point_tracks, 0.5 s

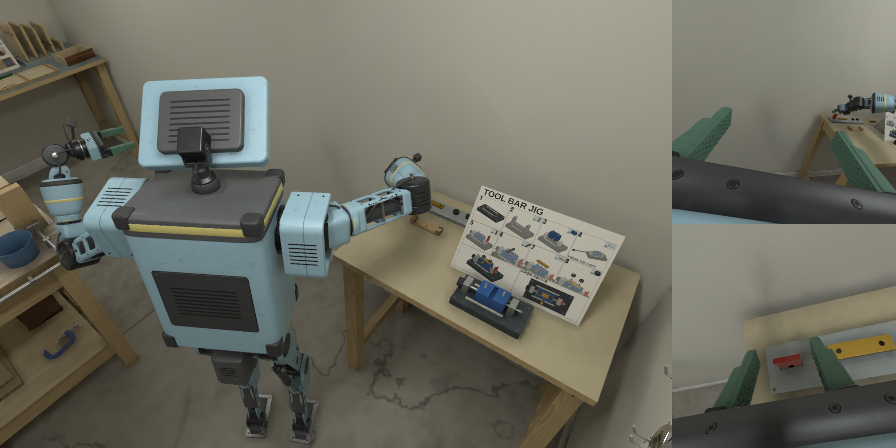R 314 -164 1670, 45 14 88, 79 40 -47, 56. L -698 -287 1374, 80 -37 47, 59 54 -60, 110. Base. Camera 1125, -5 -73 -69
0: (403.6, 175.4, 1.565)
1: (404.6, 179.2, 1.688)
2: (421.1, 185.9, 1.652)
10: (85.6, 146.6, 1.318)
11: (130.6, 144.8, 1.335)
12: (119.3, 128.6, 1.413)
base: (0.000, 0.000, 0.000)

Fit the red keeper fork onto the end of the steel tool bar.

0: (402.9, 180.5, 1.582)
1: (408.4, 185.5, 1.696)
2: (416.1, 188.6, 1.679)
10: (85.6, 146.6, 1.318)
11: (130.7, 144.7, 1.335)
12: (119.4, 128.5, 1.413)
